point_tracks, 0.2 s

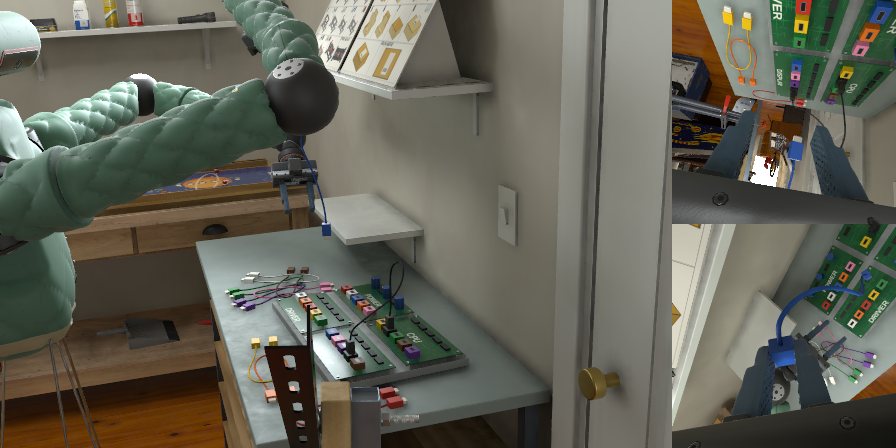R -101 -344 1666, 50 69 52, -36 71 -60, 19. L -88 -41 1849, 15 87 -47, 98 -9 15, 50. Base. Camera 745, -5 -96 -28
0: (258.0, 19.3, 1.603)
1: (291.9, 59.8, 1.677)
2: (284.8, 70.3, 1.654)
10: (292.3, 164.8, 1.906)
11: (312.9, 204.8, 1.854)
12: (284.1, 207.4, 1.844)
base: (0.000, 0.000, 0.000)

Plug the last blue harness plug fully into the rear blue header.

0: (257.9, 19.2, 1.603)
1: (290.2, 62.3, 1.672)
2: (286.5, 67.7, 1.660)
10: (292.3, 164.8, 1.906)
11: (312.9, 204.8, 1.854)
12: (284.2, 207.4, 1.844)
